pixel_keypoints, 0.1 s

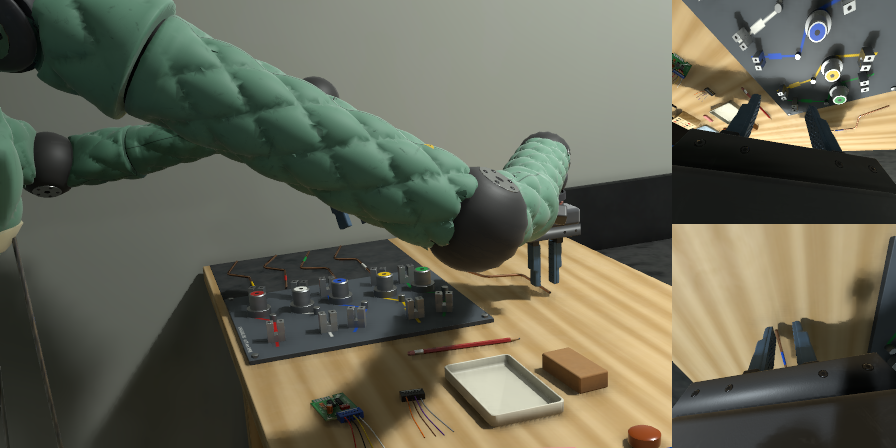R 359 92 1425, 7 97 25, -96 13 -23, 24. L 32 -10 1391, 33 94 -6, 53 -14 83, 60. Camera 1308, -8 -97 -25

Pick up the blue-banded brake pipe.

R708478515719575514697580515 L494391500
